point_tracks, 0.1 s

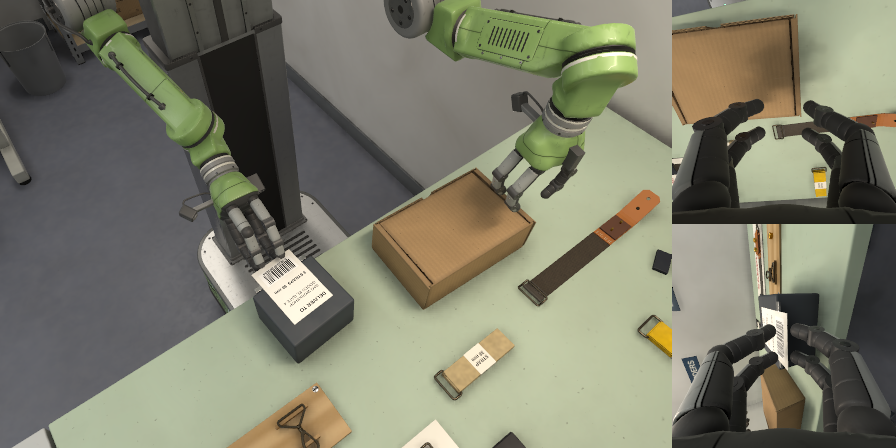R -113 54 827, 50 86 -11, -26 27 93, 15, tips 18 -16 147, 18 15 147, -18 15 147, -18 -15 147. L 303 -55 813, -4 56 83, 90 -35 27, 43, tips 18 29 147, 18 -30 147, -18 -31 147, -18 30 147. Base. Camera 785, -1 -58 -81
0: (231.3, 193.2, 0.840)
1: (267.5, 253.7, 0.810)
2: (264.6, 258.2, 0.843)
3: (0.018, -0.016, 0.147)
4: (0.018, 0.015, 0.147)
5: (-0.018, 0.015, 0.147)
6: (-0.018, -0.015, 0.147)
10: (553.3, 136.6, 0.714)
11: (539.3, 182.4, 0.822)
12: (507.9, 195.3, 0.805)
13: (0.018, 0.029, 0.147)
14: (0.018, -0.030, 0.147)
15: (-0.018, -0.031, 0.147)
16: (-0.018, 0.030, 0.147)
base: (0.000, 0.000, 0.000)

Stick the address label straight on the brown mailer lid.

0: (232.3, 194.0, 0.839)
1: (268.3, 255.0, 0.813)
2: (265.8, 258.7, 0.840)
3: (0.018, -0.012, 0.147)
4: (0.018, 0.011, 0.147)
5: (-0.018, 0.011, 0.147)
6: (-0.018, -0.011, 0.147)
10: (553.4, 136.8, 0.714)
11: (537.3, 183.5, 0.821)
12: (510.3, 194.6, 0.806)
13: (0.018, 0.024, 0.147)
14: (0.018, -0.025, 0.147)
15: (-0.018, -0.026, 0.147)
16: (-0.018, 0.025, 0.147)
